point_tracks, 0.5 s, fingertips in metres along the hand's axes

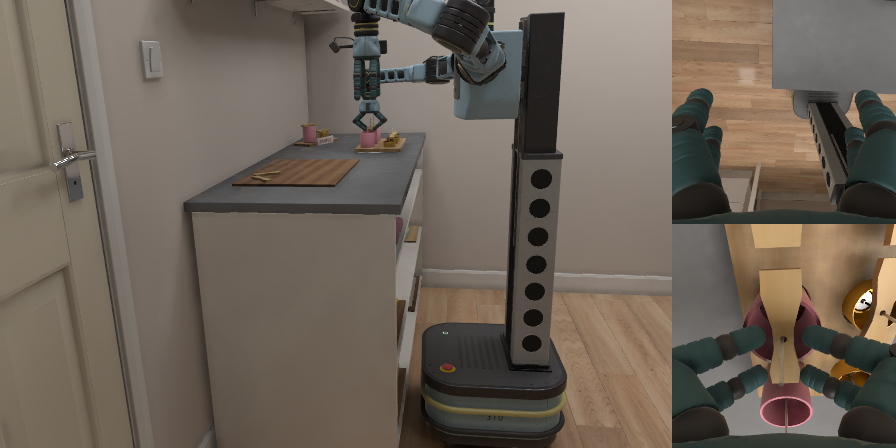R 141 -378 2364, 4 96 27, 98 2 -22, 24, tips 19 -20 109, 19 20 109, -19 20 109, -19 -21 109. L 79 -324 1418, 4 96 27, 15 -27 95, 112, tips 19 66 131, 19 -66 131, -19 -66 131, -19 66 131. Base. Camera 1171, -4 -96 -27
0: (368.6, 101.5, 2.331)
1: (364.0, 131.3, 2.369)
2: (374.6, 131.1, 2.359)
3 thumb: (0.019, -0.020, 0.109)
4 index: (0.019, 0.020, 0.109)
5 middle: (-0.019, 0.020, 0.109)
6 ring: (-0.019, -0.021, 0.109)
10: (365.6, 41.2, 1.385)
11: (369.3, 90.6, 1.480)
12: (364.1, 93.6, 1.355)
13 thumb: (0.019, 0.066, 0.131)
14 index: (0.019, -0.066, 0.131)
15 middle: (-0.019, -0.066, 0.131)
16 ring: (-0.019, 0.066, 0.131)
base: (0.000, 0.000, 0.000)

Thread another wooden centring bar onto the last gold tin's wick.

0: (368.2, 89.3, 2.317)
1: (363.6, 119.4, 2.355)
2: (374.4, 119.2, 2.345)
10: (365.6, 41.2, 1.385)
11: (369.3, 90.6, 1.480)
12: (364.1, 93.7, 1.355)
